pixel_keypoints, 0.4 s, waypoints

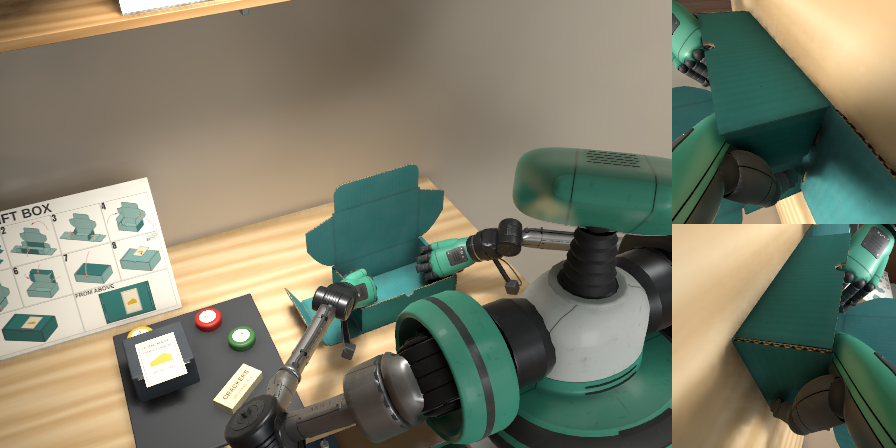R 223 106 1529, -23 18 96, -92 28 -28, 7, tips 13 36 124, 21 58 123, 4 58 124, -12 58 121, -28 59 109. L 26 161 1472, -34 9 94, -91 21 -35, 0, tips 15 -39 124, 22 -53 125, 4 -50 124, -12 -48 120, -28 -50 109. Base. Camera 1912, -4 -79 -61

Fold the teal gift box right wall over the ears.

R620561503601565502594569503t505525490i500494498m501496499r500498499l500500500 L534606504509607503518604503t499480491i498512495m500505497r501502499l500500500
